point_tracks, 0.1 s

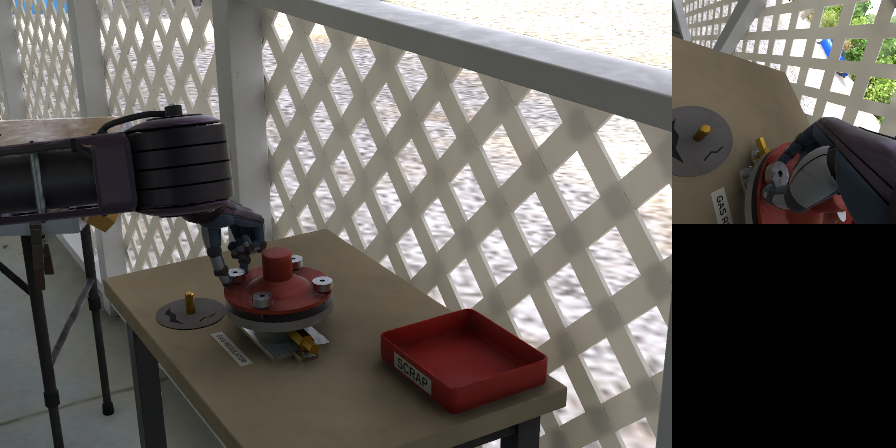R -131 62 1304, 13 94 31, 50 -33 80, 14, tips 13 21 105, 13 59 105, 6 36 62, -9 34 56, -18 33 50. Base. Camera 613, -3 -93 -36
0: (218.2, 182.4, 1.268)
1: (226.2, 275.8, 1.291)
2: (241.3, 266.1, 1.318)
3: (0.013, 0.021, 0.105)
4: (0.013, 0.059, 0.105)
5: (0.006, 0.036, 0.062)
6: (-0.009, 0.034, 0.056)
7: (-0.018, 0.033, 0.050)
base: (0.000, 0.000, 0.000)

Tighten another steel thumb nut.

0: (217.5, 182.5, 1.267)
1: (229.5, 273.8, 1.296)
2: (238.2, 268.0, 1.312)
3: (0.013, 0.026, 0.105)
4: (0.013, 0.054, 0.105)
7: (-0.018, 0.033, 0.049)
